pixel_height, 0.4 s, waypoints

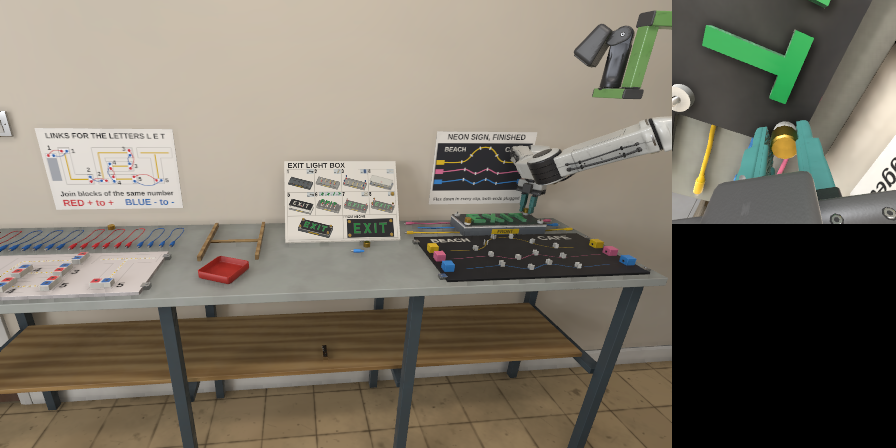R 797 469 1425, 0 100 0, -62 0 78, 24. Base. Camera 537, 1 36 93, 100 -2 0

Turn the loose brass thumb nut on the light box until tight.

R526208069500602500495 B500499500
